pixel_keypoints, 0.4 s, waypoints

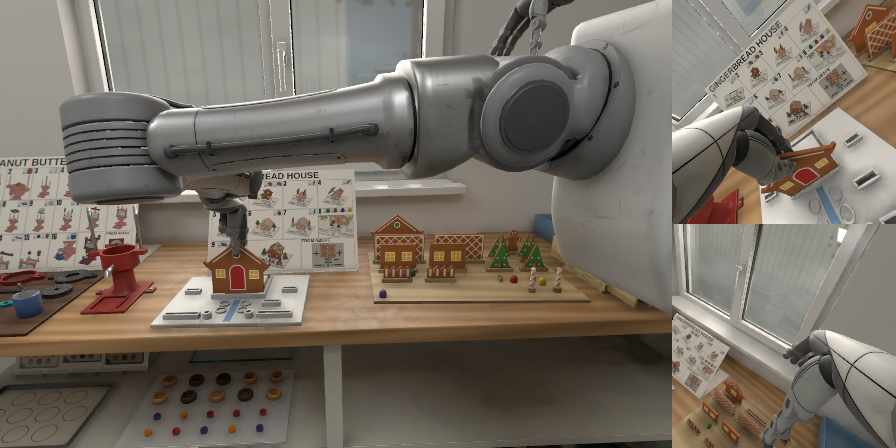R 383 -372 853, -28 88 38, -20 -44 87, 104, tips 9 -10 133, 25 112 135, 7 113 135, -11 113 131. L -228 56 906, -2 95 33, -2 33 -95, 2, tips 17 -42 134, 25 -60 135, 7 -60 135, -11 -47 60. Base. Camera 1281, -2 -96 -27

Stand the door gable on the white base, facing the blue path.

R701152500 L394466503398542507400539500t498487496i499507498m500505498r500500500 B500500500
